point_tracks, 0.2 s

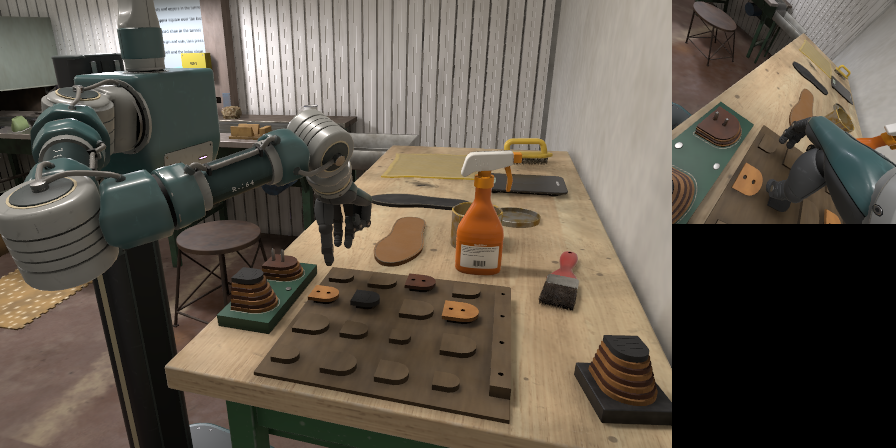R 1 39 824, 3 94 35, 31 -34 89, 57, tips 15 10 124, 24 82 125, 6 83 126, -10 40 66, -22 39 60. Camera 1314, -3 -94 -35
0: (333.2, 176.3, 0.782)
1: (328.0, 256.1, 0.789)
2: (342.3, 238.1, 0.858)
3: (0.015, 0.010, 0.124)
4: (0.024, 0.082, 0.125)
5: (0.006, 0.083, 0.126)
6: (-0.010, 0.040, 0.066)
7: (-0.022, 0.039, 0.060)

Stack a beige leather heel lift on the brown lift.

0: (365.3, 183.0, 0.761)
1: (359.7, 265.0, 0.768)
2: (372.0, 246.1, 0.836)
3: (0.015, 0.011, 0.124)
